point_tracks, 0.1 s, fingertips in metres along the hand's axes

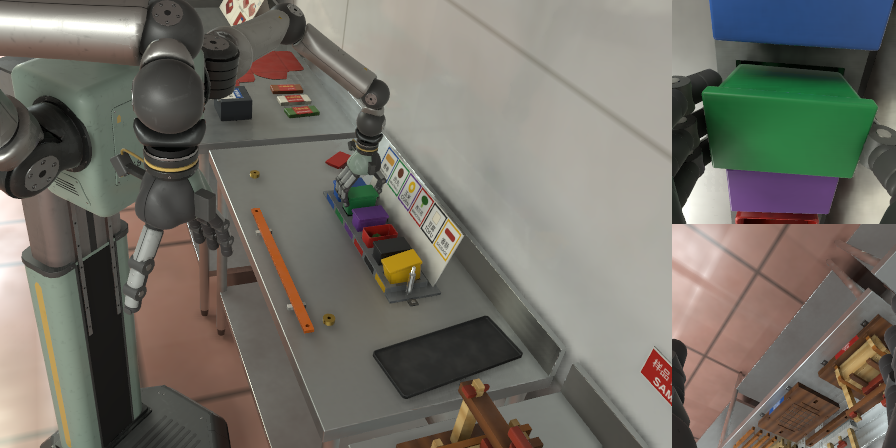R -200 55 837, -11 81 58, 50 -46 73, 126, tips 0 -75 145, 23 74 147, 0 74 147, -23 74 147. L 67 -80 1888, -11 80 58, 93 -12 34, 81, tips 0 52 145, 23 -46 147, 0 -47 146, -23 -47 146. Base. Camera 1101, 11 -81 -58
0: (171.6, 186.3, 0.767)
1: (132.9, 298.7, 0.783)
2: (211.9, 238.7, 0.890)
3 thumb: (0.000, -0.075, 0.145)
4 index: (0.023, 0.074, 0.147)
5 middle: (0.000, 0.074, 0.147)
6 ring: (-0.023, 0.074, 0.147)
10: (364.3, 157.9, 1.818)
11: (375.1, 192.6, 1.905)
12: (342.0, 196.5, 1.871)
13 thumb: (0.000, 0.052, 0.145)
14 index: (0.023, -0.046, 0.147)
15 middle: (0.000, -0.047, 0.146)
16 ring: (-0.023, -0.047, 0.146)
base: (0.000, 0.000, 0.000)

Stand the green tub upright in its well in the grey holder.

0: (171.7, 186.3, 0.767)
1: (133.0, 298.7, 0.783)
2: (212.0, 238.7, 0.890)
10: (364.2, 159.5, 1.821)
11: (372.6, 194.4, 1.905)
12: (344.5, 197.8, 1.876)
13 thumb: (0.000, 0.040, 0.145)
14 index: (0.023, -0.038, 0.147)
15 middle: (0.000, -0.037, 0.146)
16 ring: (-0.023, -0.037, 0.146)
